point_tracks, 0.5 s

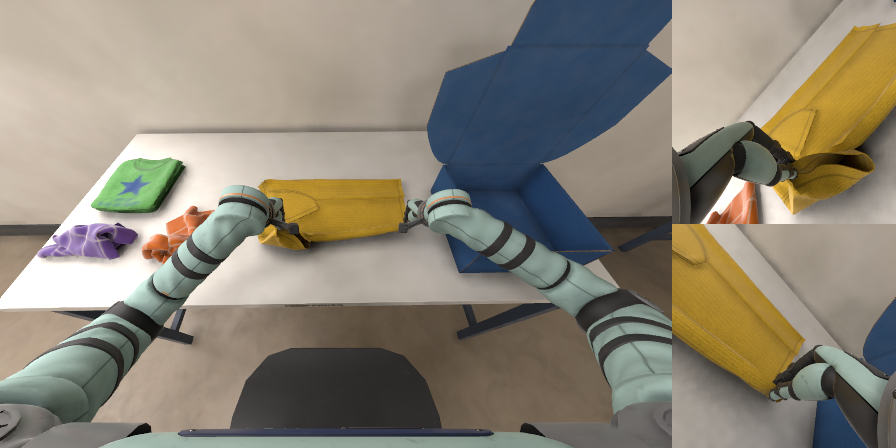R 202 0 628, 0 58 82, -1 -82 58, 0, tips 14 35 106, 19 45 106, 7 45 105. L -141 2 573, 1 58 82, 1 82 -58, 0, tips 11 -34 105, 18 -40 105, 3 -41 105. Base. Head 0 48. Camera 563, 0 -57 -82
0: (420.9, 193.6, 0.530)
1: (408.3, 226.0, 0.622)
2: (406.9, 220.1, 0.634)
3: (0.014, 0.035, 0.106)
4: (0.019, 0.045, 0.106)
5: (0.007, 0.045, 0.105)
10: (267.7, 191.1, 0.475)
11: (278.9, 227.1, 0.567)
12: (280.0, 220.6, 0.579)
13: (0.011, -0.034, 0.105)
14: (0.018, -0.040, 0.105)
15: (0.003, -0.041, 0.105)
base: (0.000, 0.000, 0.000)
head: (-0.001, 0.836)

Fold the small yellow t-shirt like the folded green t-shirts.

0: (420.8, 188.5, 0.532)
1: (408.3, 221.5, 0.624)
2: (406.9, 215.8, 0.636)
3: (0.019, 0.076, 0.082)
4: (0.015, 0.019, 0.092)
5: (0.004, 0.033, 0.099)
10: (267.9, 179.5, 0.475)
11: (279.1, 217.3, 0.567)
12: (280.2, 211.0, 0.579)
13: (0.018, -0.071, 0.083)
14: (0.014, -0.016, 0.090)
15: (0.004, -0.029, 0.099)
base: (0.000, 0.000, 0.001)
